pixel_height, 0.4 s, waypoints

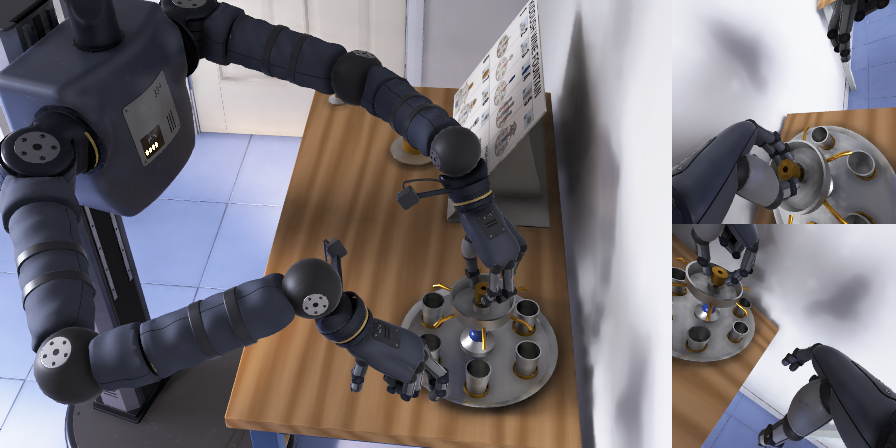R 45 933 684, -2 100 -4, 100 1 -8, 90, tips 15 -6 124, 23 99 126, 6 99 125, -10 40 66, -21 39 59. L 191 946 868, 1 100 0, -54 1 84, 19, tips 16 -27 124, 24 -61 125, 6 -61 124, -10 -43 56, -22 -41 51. Base. Camera 1086, -3 68 74, 100 4 0

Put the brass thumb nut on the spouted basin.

R395385153500500500499t500500500i500499500m500500500r500500500l500500500 L484289139500500500504t500502500i500497500m500497501r500500500l501501501 B500500500
